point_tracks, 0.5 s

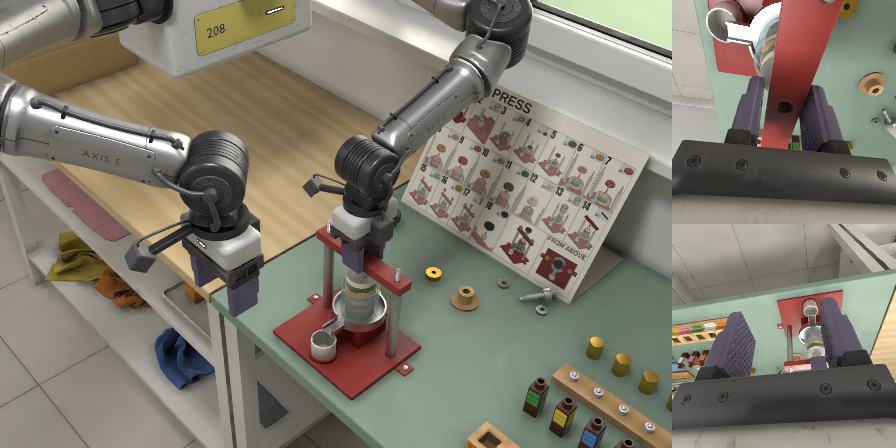R -138 79 962, -2 78 63, -68 -47 56, 60. L 43 51 1233, -2 78 63, 73 -42 54, 35. Base. Camera 994, 2 -78 -63
0: (217.6, 210.1, 0.887)
1: (244.5, 303.1, 0.940)
2: (205.6, 269.8, 0.985)
10: (365.0, 194.4, 1.158)
11: (374.0, 247.2, 1.248)
12: (349.5, 262.2, 1.219)
base: (0.000, 0.000, 0.000)

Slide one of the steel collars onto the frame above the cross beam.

10: (367.9, 183.2, 1.148)
11: (376.8, 237.2, 1.238)
12: (352.1, 252.0, 1.209)
